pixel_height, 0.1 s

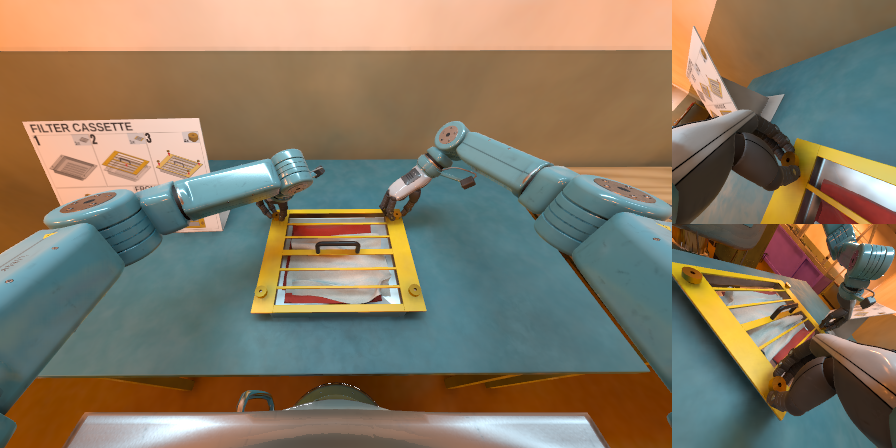R 170 461 425, 0 100 0, -97 0 -25, 19, tips 15 28 124, 24 62 125, 7 62 125. L -166 461 421, 0 100 0, 85 0 -53, 17, tips 15 -30 124, 24 -62 125, 6 -63 125. Base. Head 0 50. Camera 521, 0 77 64, 100 0 0

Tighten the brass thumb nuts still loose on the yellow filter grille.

R396213060500516500484t501514497i499494499m499492498 L275214060500515500485t502481494i498510497m500507497 E499500
